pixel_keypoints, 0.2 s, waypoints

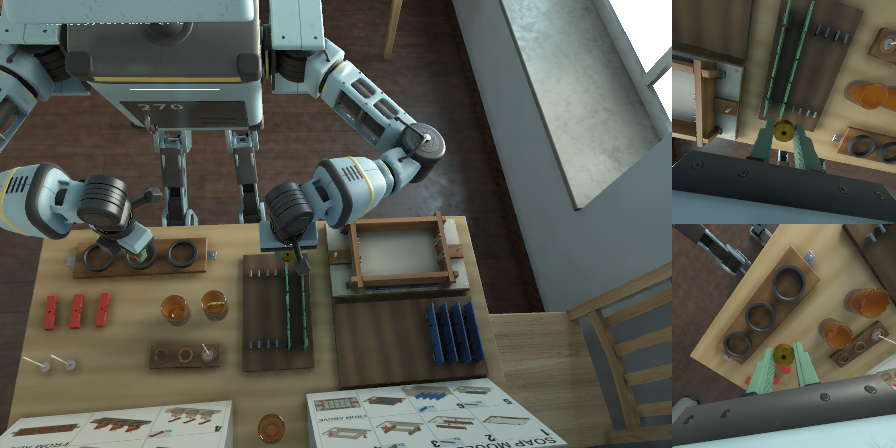R -420 57 1000, -12 46 88, 87 48 -13, 26. L -104 66 1032, -10 45 89, -99 5 -14, 26. Base. Camera 1914, 11 -45 -88

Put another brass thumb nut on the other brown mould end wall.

R284500500295535498303542502 L452508500446544502456543499 B500519503
